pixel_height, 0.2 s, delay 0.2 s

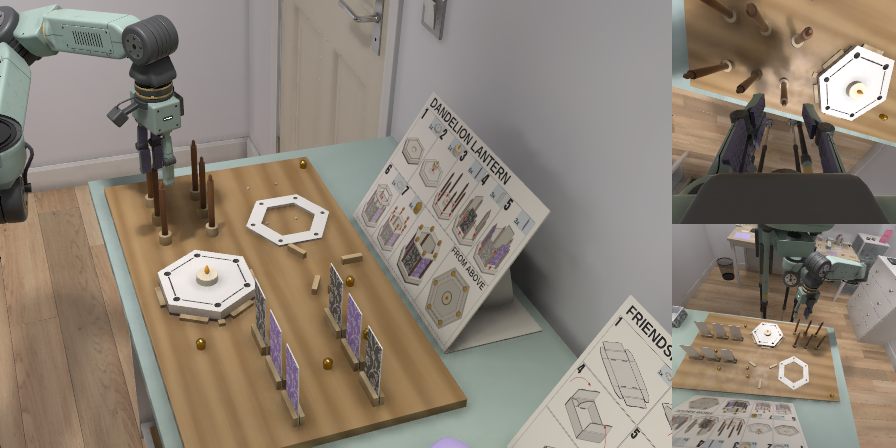R -270 872 1372, 0 100 -1, 62 -1 -78, 48. Base. Camera 1054, 3 58 81, 100 -5 0

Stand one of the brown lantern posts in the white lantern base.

R160173172500500500474 B500500500
